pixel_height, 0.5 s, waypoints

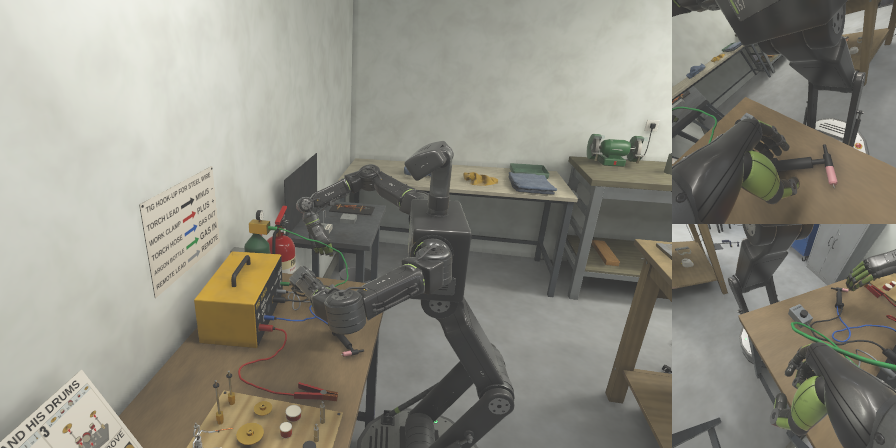R -25 832 1716, 23 91 35, 36 25 -90, 15, tips 17 26 107, 17 69 108, 6 43 74, -10 40 66, -21 39 60. L 18 859 1240, 16 98 -14, -67 1 -74, 41, tips 15 -19 124, 21 -74 125, 4 -75 125, -13 -75 122, -27 -77 109. Base. Camera 947, 0 38 92, 100 -1 0

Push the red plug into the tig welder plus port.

R328251116500500500501t500499500i500500500m500500500r500500500l500500500 L342327064500538501501t500500500i500500500m500500500r500500500l500500500 B500500500
